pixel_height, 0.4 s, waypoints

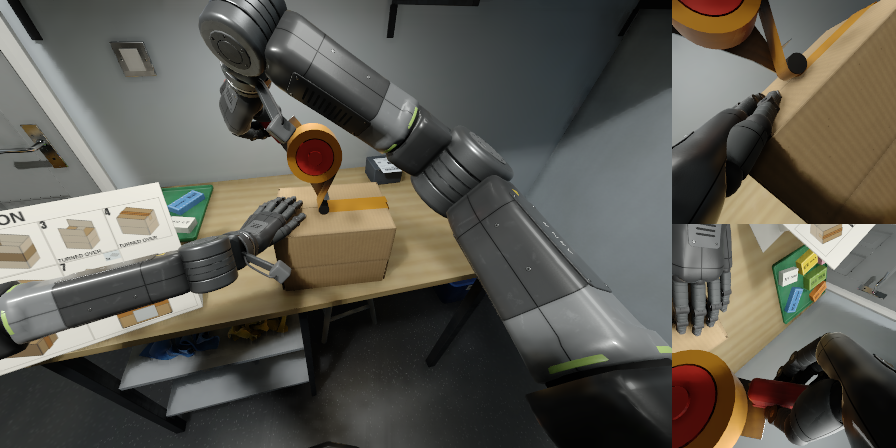R -119 178 484, 30 50 81, -87 49 2, 13, tips 17 29 124, 22 60 126, 4 55 124, -12 51 120, -27 59 109. L -114 422 412, 14 90 42, -28 45 -85, 29, tips 51 -105 74, 27 -144 96, 5 -154 101, -17 -144 96, -40 -123 85. Base. Head -15 38. Camera 557, 1 66 75, 100 -1 0

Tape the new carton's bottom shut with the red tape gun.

R273124380500500502487t505538483i498476489m501495497r500498499l502498499 L283246123496500501485t500500501i500502503m501508508r499502503l500500500 B500500500 E500500
